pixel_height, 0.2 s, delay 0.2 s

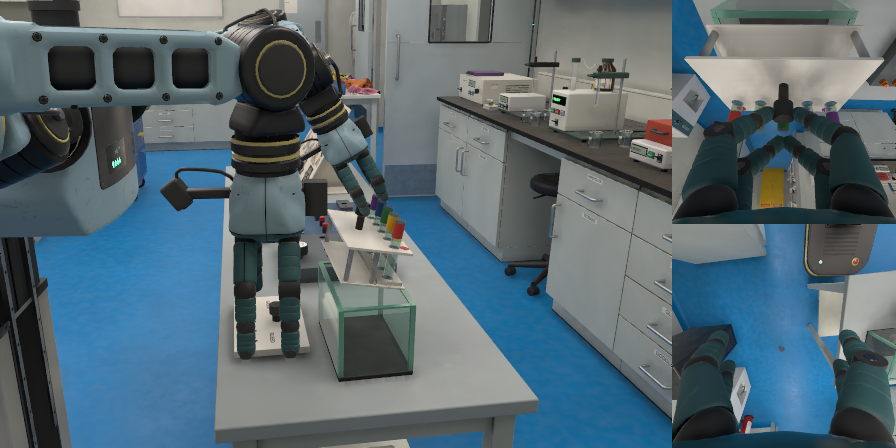R -60 261 532, 0 100 0, -6 0 100, 112, tips 19 -66 131, 19 66 131, -19 66 131, -19 -66 131. L 57 276 949, 46 88 8, -18 0 98, 16, tips 18 15 130, 19 -17 131, -19 -5 130, -19 6 130. Base. Camera 540, 0 32 95, 100 0 0

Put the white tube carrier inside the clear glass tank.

R270306279500500500500 L371201260507501502485t500487495i500518492m500517491r500483491
